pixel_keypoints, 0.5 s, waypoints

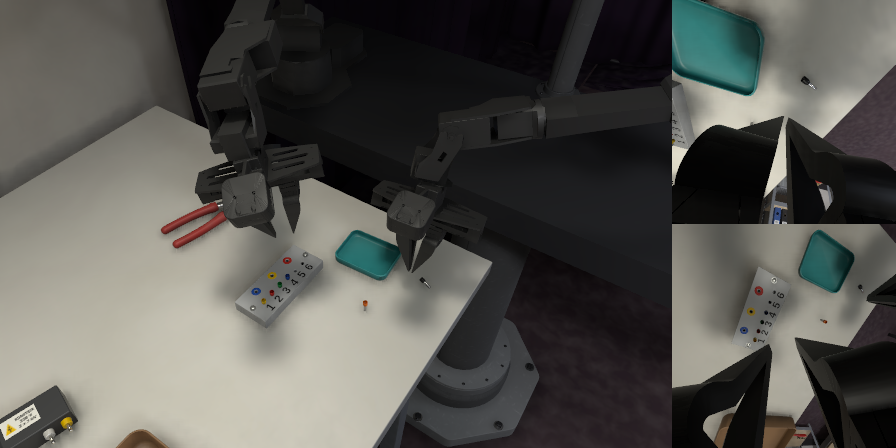R -71 6 685, 22 73 65, 97 -22 -9, 23. L 108 58 745, -16 85 50, 88 36 -33, 4. Camera 1433, -1 -70 -71

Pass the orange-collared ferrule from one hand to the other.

R415394500429510500461500500 L592462475571575484559560491
